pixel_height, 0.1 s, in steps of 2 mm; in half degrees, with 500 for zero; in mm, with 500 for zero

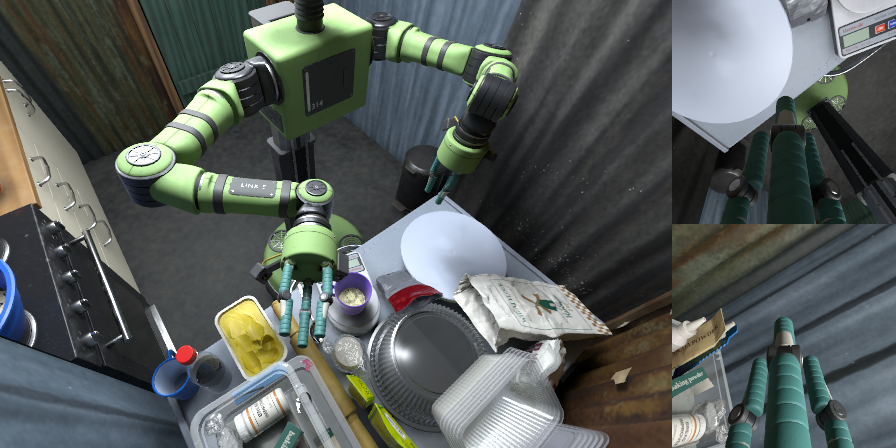R -38 423 133, -3 -8 -100, 6 -99 8, 36. L 234 552 483, -14 99 -5, -87 -15 -46, 30. Camera 1679, 1 81 58, 100 -1 0

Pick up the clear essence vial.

R310356576531530483500 L439195558502526488500
